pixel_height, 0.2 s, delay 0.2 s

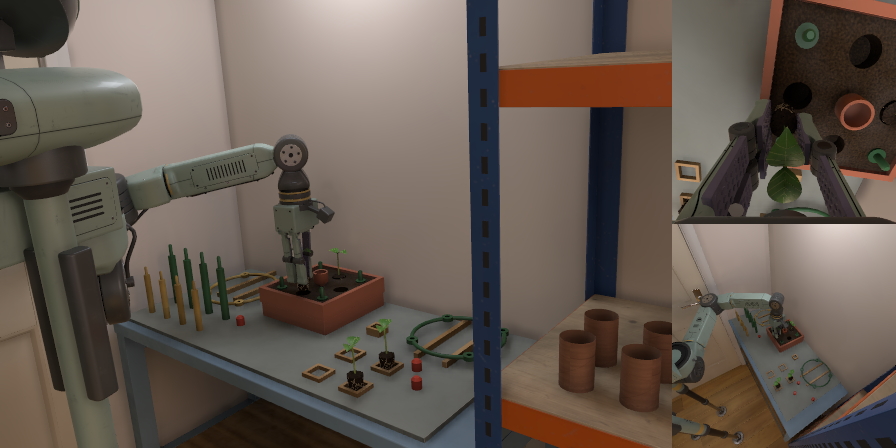R -100 422 1241, 0 100 -1, 54 1 84, 23. Base. Camera 543, -2 25 97, 100 7 0

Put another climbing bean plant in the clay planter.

R301273111501520500499 B500500500
